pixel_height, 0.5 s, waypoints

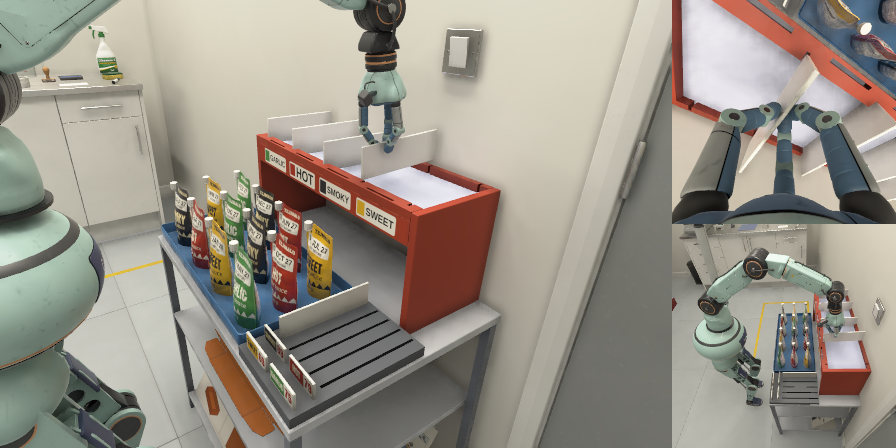R 104 235 854, 11 99 4, -58 3 82, 0, tips 0 -12 146, 5 4 145, -5 4 146. Base. Camera 571, 1 44 90, 100 -2 0

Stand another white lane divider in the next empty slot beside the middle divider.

R381150323499500500513t500519489i479487484m521487482 B500500500
